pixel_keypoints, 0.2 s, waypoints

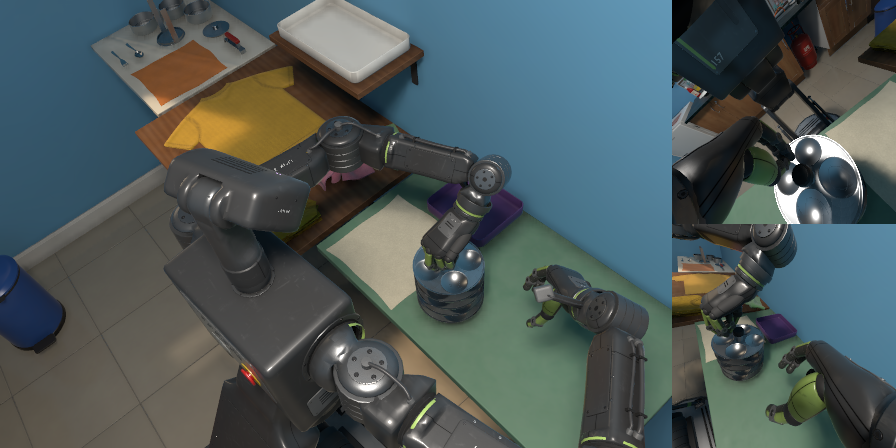R 357 143 1044, -27 50 83, 20 -81 55, 56, tips 15 10 125, 24 81 126, 6 81 125, -10 40 66, -21 39 59. L 214 73 1174, 17 60 78, 83 -51 22, 0, tips 13 -47 121, 23 -50 124, 6 -54 126, -10 -42 58, -21 -41 52. Base. Camera 1182, -18 -61 -77

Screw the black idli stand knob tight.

R735576500694642502695593497t500503499i500497500m500496500r500500500l500501499 L602500500607549500599557500t502505503i500499501m500503499r500502508l501502507 B500500500
